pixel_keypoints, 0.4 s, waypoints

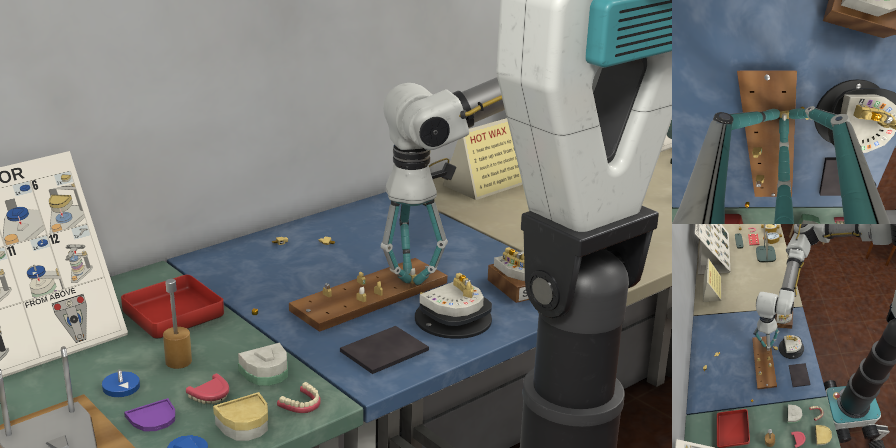R 123 88 1820, 1 91 41, 11 41 -90, 8, tips 0 -14 199, 11 8 199, -3 2 199. Base. Camera 869, -1 -91 -42

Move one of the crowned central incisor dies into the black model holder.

R575457490574552489575559493t500505498i493495498m504497498 B500500500
